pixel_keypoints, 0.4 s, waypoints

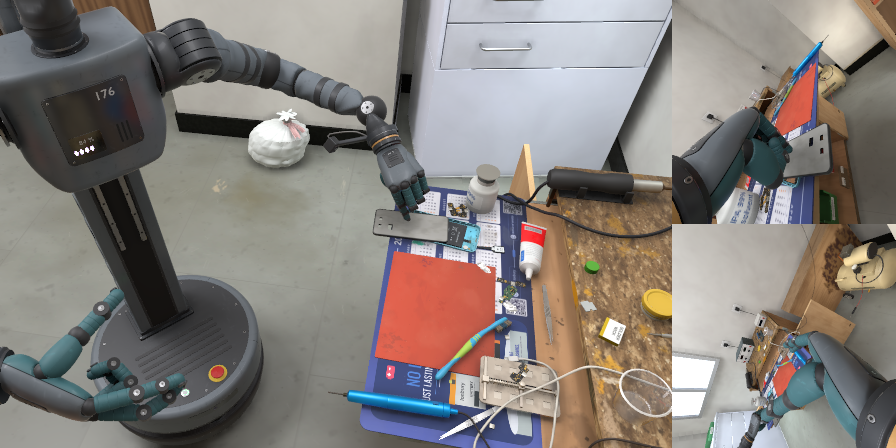R -210 128 593, 74 -50 45, 62 76 -18, 96, tips 15 -12 123, 24 105 124, 6 106 125, -10 40 66, -22 39 60. L 143 -19 1092, 36 83 43, -15 -41 90, 0, tips 21 -44 81, 18 -47 124, 6 -43 74, -10 -40 67, -22 -38 59. Camera 820, 0 -69 -73

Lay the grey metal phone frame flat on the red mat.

R200780500279611500338737500t500500500i500500500m499500500r500500500l501500500 L553407472552475498552485501t500499500i500499501m500500501r500500500l500500500
